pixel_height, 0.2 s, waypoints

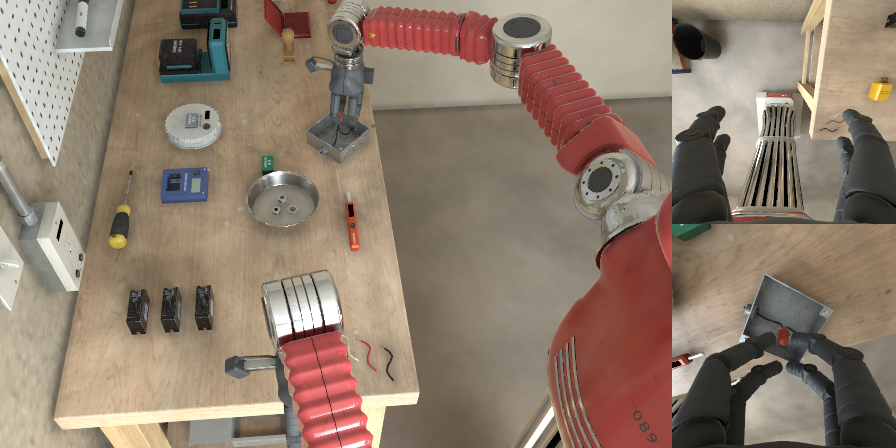R 33 972 1072, 0 100 0, 23 0 97, 16, tips 19 -16 145, 18 16 145, -18 10 143, -18 -10 143. L -29 805 340, 0 100 0, -8 0 100, 126, tips 18 74 147, 18 -74 147, -18 -74 147, -18 74 147. Camera 1055, 1 78 62, 100 -1 0

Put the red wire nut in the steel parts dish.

R344117085500555500503t500498501i500501501m500507503r500493503 L307403249
